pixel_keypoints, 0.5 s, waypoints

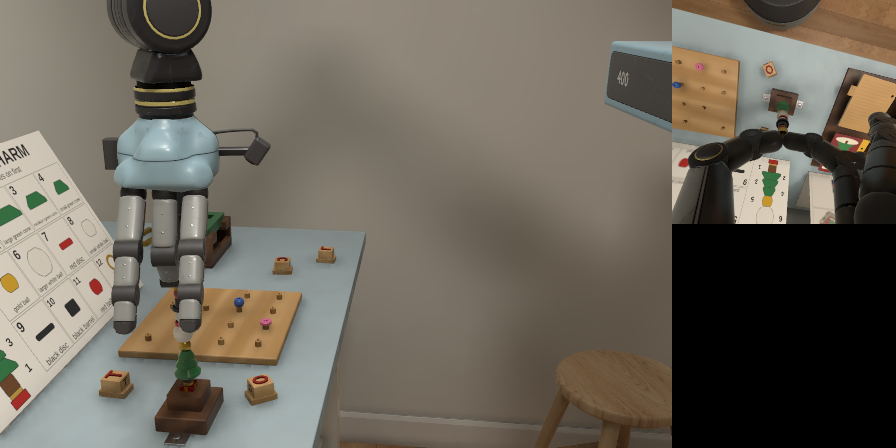R -171 57 735, 0 95 31, 4 31 -95, 0, tips 0 -14 158, 30 113 167, 0 8 160, -30 110 168. Base. Camera 1261, 0 -95 -31

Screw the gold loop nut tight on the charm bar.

R333414501349572494332577508t500510494i500492505m500485491r500495503 B500500500
